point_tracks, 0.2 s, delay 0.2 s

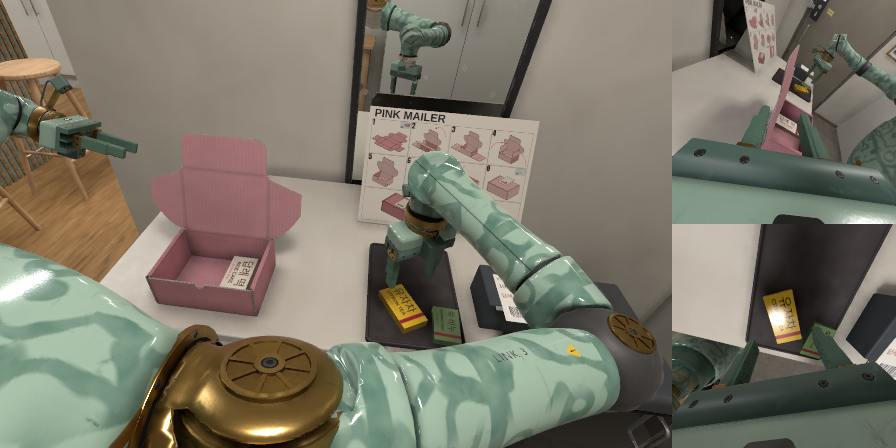R 139 94 660, -5 77 63, 92 -21 32, 74. L -418 -148 704, 94 28 18, 7 38 -92, 40. Base. Camera 597, 5 -78 -63
0: (423.2, 223.6, 0.584)
1: (387.9, 280.0, 0.645)
2: (431.1, 267.2, 0.675)
10: (58.0, 128.4, 0.681)
11: (116.3, 151.3, 0.676)
12: (130.8, 145.5, 0.731)
base: (0.000, 0.000, 0.000)

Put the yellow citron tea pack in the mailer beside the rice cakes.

0: (416.9, 247.9, 0.618)
1: (384.0, 299.4, 0.679)
2: (425.3, 286.4, 0.709)
10: (58.0, 128.5, 0.681)
11: (116.3, 151.3, 0.676)
12: (130.8, 145.5, 0.731)
